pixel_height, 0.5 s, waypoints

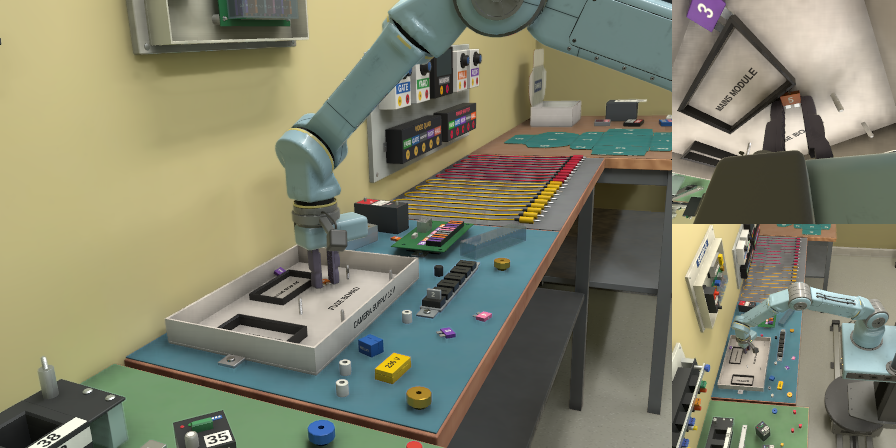R -43 329 875, 0 100 0, 85 0 53, 17. Base. Camera 342, -2 27 96, 100 6 0

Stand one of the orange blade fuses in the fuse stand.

R320267031500484500483 B500499500
